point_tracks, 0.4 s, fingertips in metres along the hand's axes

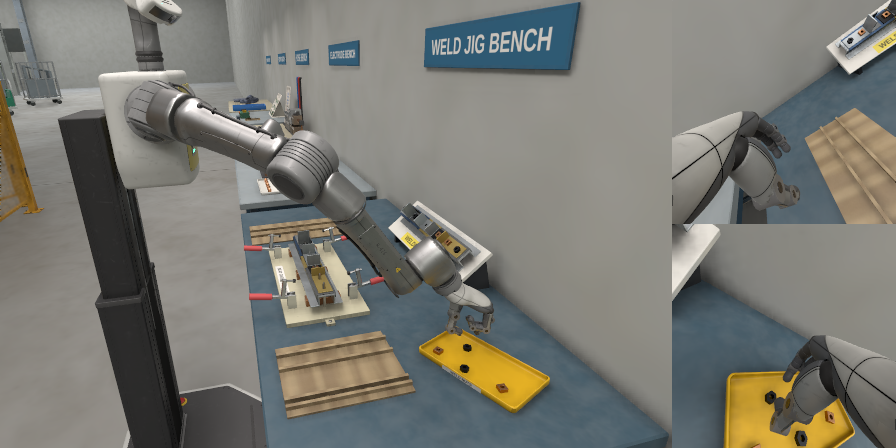R 309 256 998, 2 93 37, 100 -2 0, 14, tips 16 29 122, 18 72 124, 7 47 80, -11 43 72. L -151 -194 1806, 3 93 36, -95 14 -28, 50, tips 13 -18 134, 26 -83 136, 7 -84 136, -11 -44 71. Base. Camera 649, -3 -93 -36
0: (472.2, 287.5, 0.954)
1: (459.8, 332.5, 0.998)
2: (474.4, 332.3, 0.998)
3 thumb: (0.016, 0.029, 0.122)
4 index: (0.018, 0.072, 0.124)
5 middle: (0.007, 0.047, 0.080)
6 ring: (-0.011, 0.043, 0.072)
10: (297.7, 149.0, 1.763)
11: (291.3, 178.1, 1.797)
12: (307.4, 176.4, 1.816)
13 thumb: (0.013, -0.018, 0.134)
14 index: (0.026, -0.083, 0.136)
15 middle: (0.007, -0.084, 0.136)
16 ring: (-0.011, -0.044, 0.071)
base: (0.000, 0.000, 0.000)

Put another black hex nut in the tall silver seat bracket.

0: (473.4, 289.3, 0.954)
1: (461.6, 334.5, 0.998)
2: (476.0, 334.2, 0.997)
3 thumb: (0.016, 0.029, 0.123)
4 index: (0.018, 0.071, 0.123)
5 middle: (0.007, 0.047, 0.081)
6 ring: (-0.011, 0.043, 0.071)
10: (297.6, 149.0, 1.763)
11: (291.3, 178.1, 1.796)
12: (307.3, 176.3, 1.816)
16 ring: (-0.010, -0.043, 0.071)
